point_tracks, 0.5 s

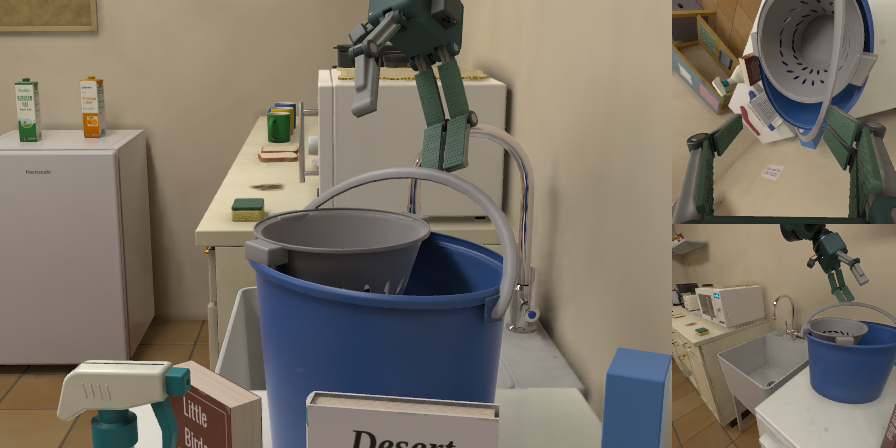R 78 -99 1016, -11 89 -44, 65 40 64, 134. Camera 518, 0 -97 -23
0: (412.8, 47.8, 1.069)
1: (361.6, 100.7, 0.966)
2: (444.8, 164.8, 1.065)

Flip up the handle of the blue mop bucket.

0: (392.5, 62.4, 1.055)
1: (345.8, 122.6, 0.959)
2: (419.3, 176.6, 1.044)
